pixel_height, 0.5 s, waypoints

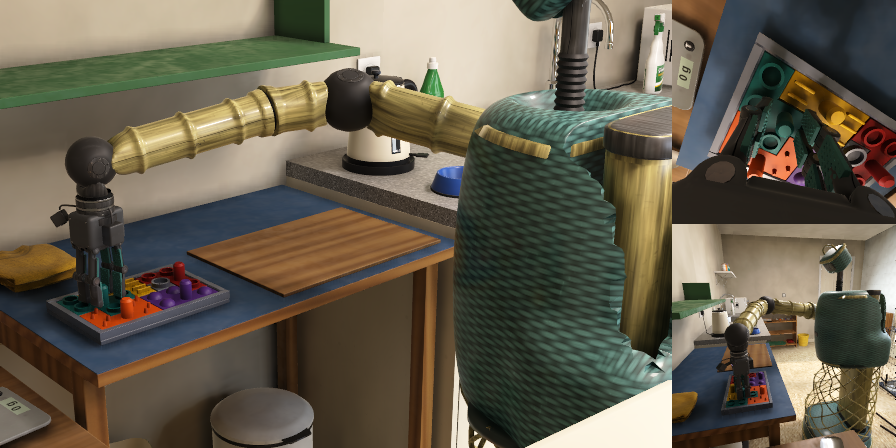R -408 660 1581, 0 100 1, 55 0 83, 40. Camera 709, 0 32 95, 100 0 0

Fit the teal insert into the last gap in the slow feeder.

R104255110500500500544
